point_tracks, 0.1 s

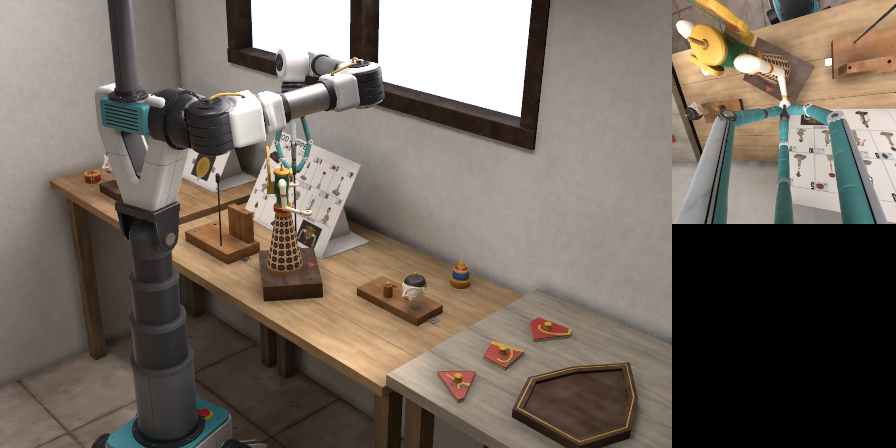R -117 -156 2298, 2 99 16, -7 -15 99, 9, tips 0 -10 199, 9 6 201, -10 6 201. Base. Camera 1104, 0 -91 -42
0: (291.9, 124.0, 2.279)
1: (293.1, 167.7, 2.283)
2: (292.9, 166.8, 2.312)
3: (0.000, -0.010, 0.199)
4: (0.009, 0.006, 0.201)
5: (-0.010, 0.006, 0.201)
base: (0.000, 0.000, 0.000)

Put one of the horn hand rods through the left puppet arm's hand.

0: (293.4, 123.2, 2.265)
1: (294.7, 166.9, 2.281)
2: (294.4, 165.8, 2.301)
3: (0.000, 0.003, 0.195)
4: (-0.004, -0.003, 0.195)
5: (0.004, -0.004, 0.195)
